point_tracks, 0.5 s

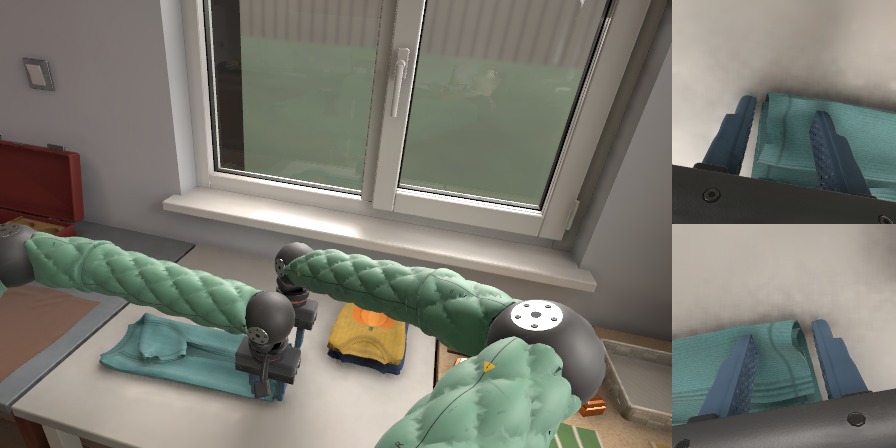R -112 274 913, -15 92 35, 97 20 -12, 42. L -134 327 805, -10 82 57, -97 -20 12, 42. Base. Camera 686, 7 -89 -46
0: (290.6, 299.5, 0.871)
1: (271.4, 342.3, 0.917)
2: (297.9, 349.0, 0.909)
10: (267.5, 350.1, 0.737)
11: (252.4, 385.1, 0.809)
12: (282.2, 393.0, 0.802)
base: (0.000, 0.000, 0.000)

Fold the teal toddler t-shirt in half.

0: (290.2, 300.7, 0.872)
1: (271.8, 343.6, 0.918)
2: (296.9, 349.9, 0.910)
10: (266.9, 351.6, 0.739)
11: (252.6, 386.5, 0.811)
12: (280.8, 394.1, 0.803)
